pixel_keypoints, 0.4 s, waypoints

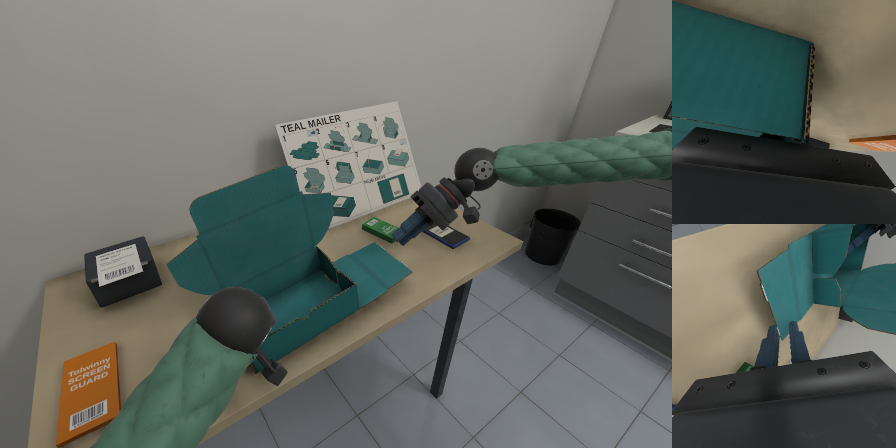R 143 29 725, -71 67 22, -59 -39 -71, 16. L -175 193 591, -25 35 90, -83 41 -39, 9. Base. Camera 504, -2 -84 -54

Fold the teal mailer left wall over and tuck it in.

R613481555572534536567524537 L400655501396664504407655498 B499500500
